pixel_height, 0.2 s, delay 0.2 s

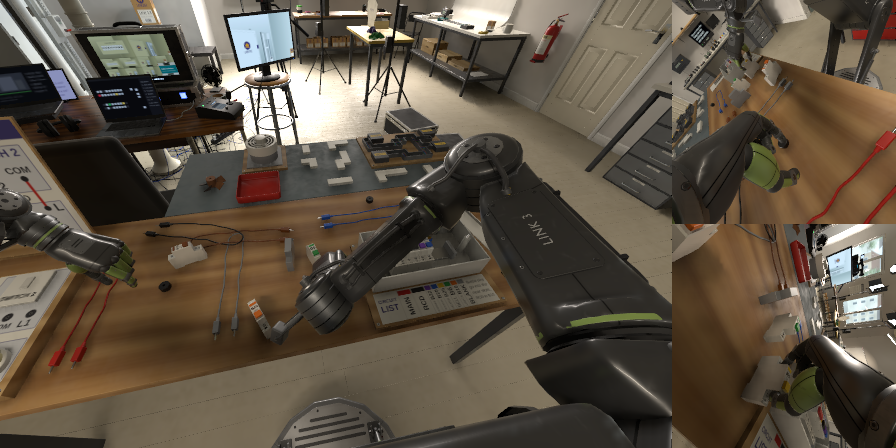R 15 501 285, 46 86 23, -45 0 89, 24, tips 15 19 124, 16 73 125, 7 43 71, -10 40 63, -21 40 56. L -491 487 279, -1 100 0, -100 -1 9, 28, tips 15 -17 124, 15 -77 125, 6 -44 74, -10 -40 66, -21 -39 60. Camera 562, 0 73 69, 100 0 0

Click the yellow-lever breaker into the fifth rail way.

R341279075500500500485t502524495i503477494m500500496r500500496l500500498 L118281075500500500501t500500500i500500500m500500500r500500500l500500500
